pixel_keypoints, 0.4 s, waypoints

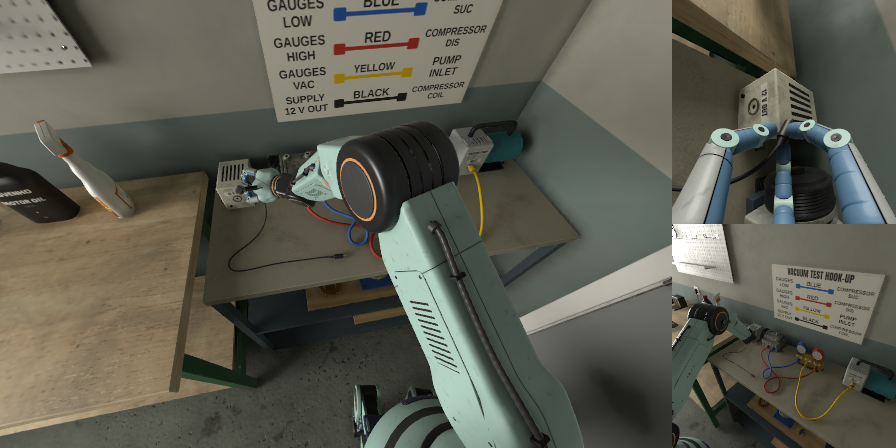R -258 -121 769, -73 -15 67, 30 -95 12, 16, tips 0 -17 146, 12 5 145, -16 8 146. Base. Camera 668, 0 -58 -82

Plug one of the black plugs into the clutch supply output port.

R435441501411445503414432501t500504500i503504502m504498500 B500500500
